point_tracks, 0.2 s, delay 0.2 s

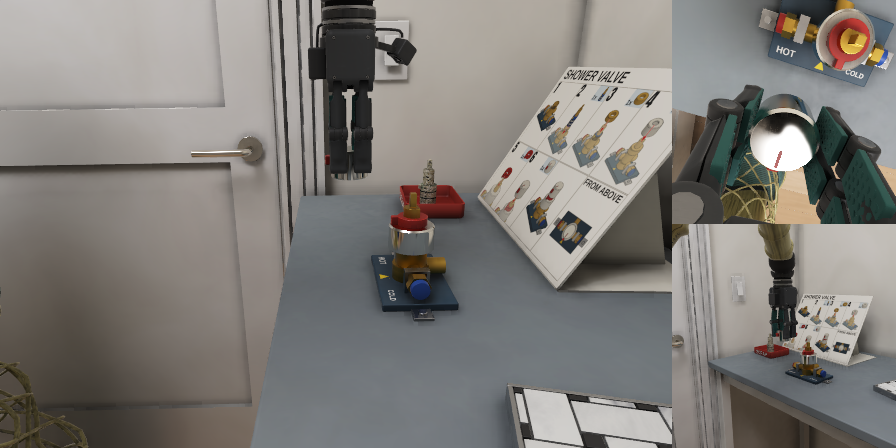R 17 -90 594, 1 94 33, 2 33 -94, 44. Base. Camera 278, -1 -94 -33
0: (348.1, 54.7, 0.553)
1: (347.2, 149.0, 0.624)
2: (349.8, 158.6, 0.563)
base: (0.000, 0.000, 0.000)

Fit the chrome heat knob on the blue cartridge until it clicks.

0: (412.5, 51.8, 0.520)
1: (404.6, 152.6, 0.586)
2: (412.6, 161.5, 0.534)
base: (0.000, 0.000, -0.001)
